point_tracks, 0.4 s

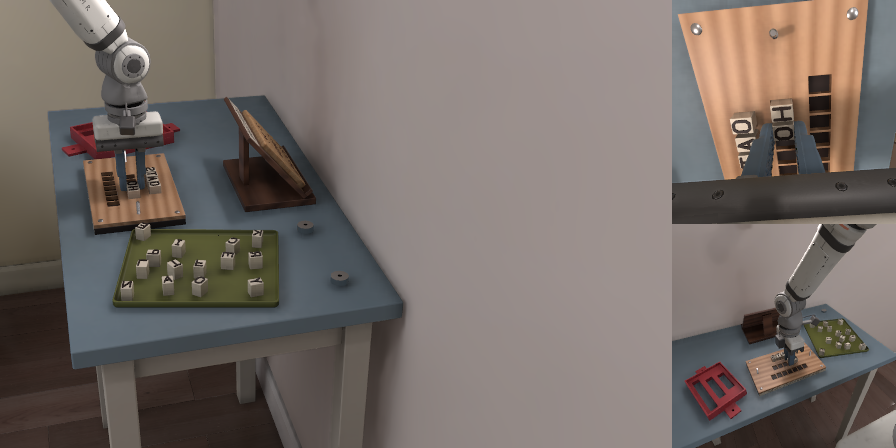R -357 -73 1513, -5 87 49, -95 11 -29, 19. Base. Camera 1596, 5 -87 -49
0: (126.3, 117.3, 1.454)
1: (142.3, 180.0, 1.519)
2: (119.6, 182.2, 1.507)
base: (0.000, 0.000, 0.000)

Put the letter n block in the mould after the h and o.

0: (126.2, 115.4, 1.452)
1: (146.7, 177.8, 1.519)
2: (115.2, 180.8, 1.504)
